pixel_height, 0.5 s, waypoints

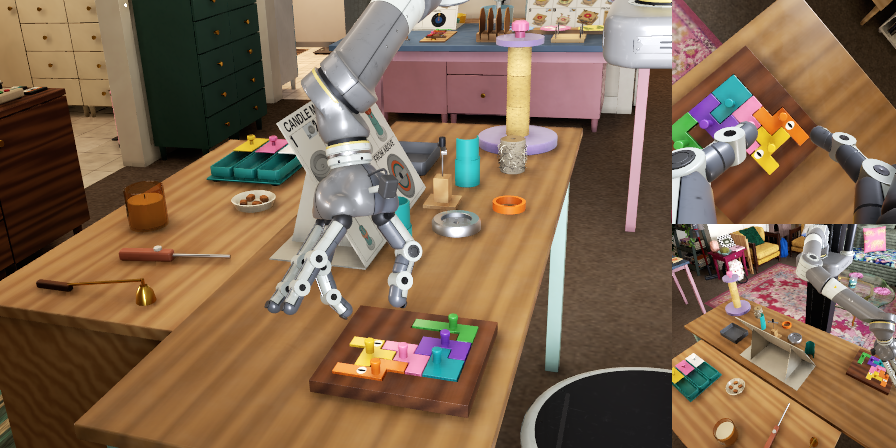R 15 487 921, 9 92 -39, -91 -9 -41, 55, tips 0 -40 176, 30 123 159, 0 38 178, -30 123 159. Base. Camera 613, -2 38 92, 100 6 0

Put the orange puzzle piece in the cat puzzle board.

R362251168498499498505t500497500i500502499m500502500r500503498 B500500501
